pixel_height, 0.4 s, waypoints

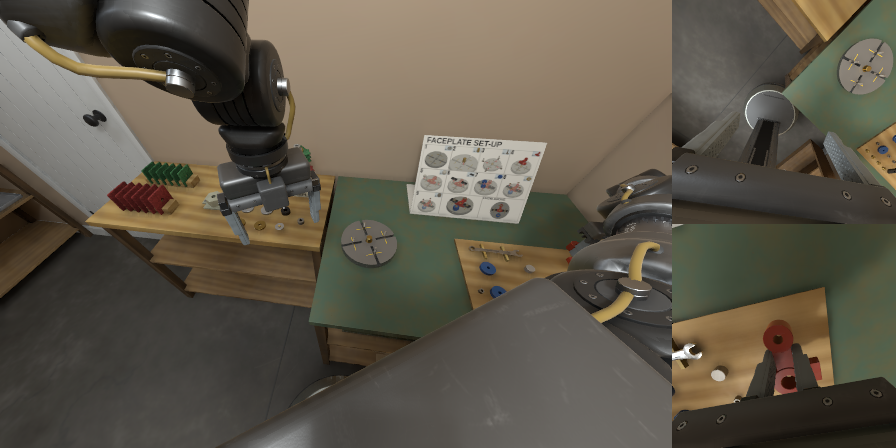R 773 598 394, -1 100 0, 99 1 -13, 22. L -93 286 246, 0 100 0, 92 0 40, 110. Base. Camera 674, 0 76 65, 100 0 0

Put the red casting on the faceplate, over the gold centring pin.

R579247099500499499478 L279224389500500500500 B500500500
